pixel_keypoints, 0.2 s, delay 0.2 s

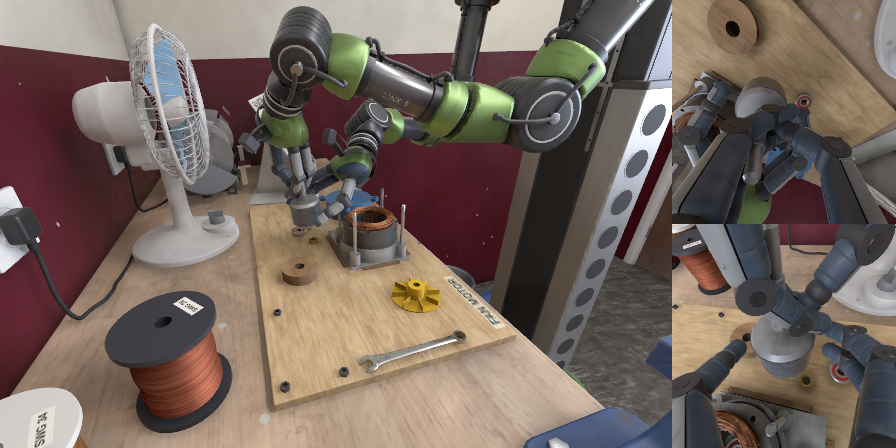R -50 -26 572, -69 71 -15, -53 -34 78, 75, tips 0 -46 146, 12 46 146, -12 46 147. L -74 -60 568, 10 83 54, -76 -29 58, 0, tips 0 -6 140, 12 5 143, -12 5 144. Base. Camera 322, -3 -90 -44

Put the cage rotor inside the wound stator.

R516410499483489507462467493t500505500i500495500m500495500 L445347499455445498462449498t500505503i500497501m500499501 B500500500
